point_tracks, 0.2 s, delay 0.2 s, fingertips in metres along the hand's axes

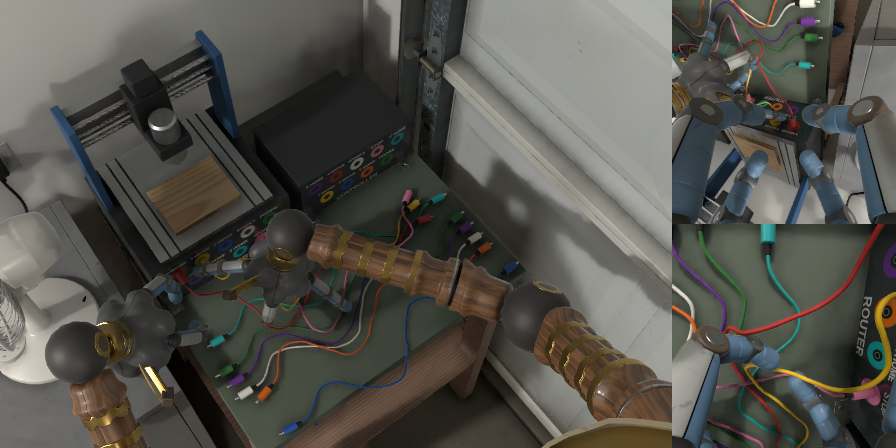R -125 135 1592, -18 42 89, 17 -88 45, 19, tips 0 -19 163, 148 2 155, 0 19 163, -147 0 157. L -275 163 1346, 23 -2 97, -16 99 6, 62, tips 0 41 179, 40 0 178, 0 -41 179, -40 0 179. Base. Camera 2301, -3 -50 -87
0: (278.4, 269.2, 1.485)
1: (269.4, 300.8, 1.583)
2: (273.3, 282.7, 1.600)
3 thumb: (0.000, -0.019, 0.163)
4 index: (0.148, 0.002, 0.155)
5 middle: (0.000, 0.019, 0.163)
6 ring: (-0.147, 0.000, 0.157)
10: (135.1, 332.6, 1.229)
11: (165.8, 345.5, 1.348)
12: (173.0, 297.4, 1.343)
13 thumb: (0.000, 0.041, 0.179)
14 index: (0.040, 0.000, 0.178)
15 middle: (0.000, -0.041, 0.179)
16 ring: (-0.040, 0.000, 0.179)
base: (0.000, 0.000, 0.000)

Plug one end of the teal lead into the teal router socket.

0: (273.5, 259.1, 1.465)
1: (278.1, 292.6, 1.564)
2: (281.4, 282.6, 1.574)
3 thumb: (0.000, -0.011, 0.158)
4 index: (0.144, 0.000, 0.159)
5 middle: (0.000, 0.008, 0.156)
6 ring: (-0.139, 0.000, 0.164)
10: (143.3, 342.3, 1.255)
11: (186.3, 339.5, 1.373)
12: (183.3, 293.5, 1.354)
13 thumb: (0.000, 0.040, 0.179)
14 index: (0.041, 0.000, 0.178)
16 ring: (-0.040, 0.000, 0.178)
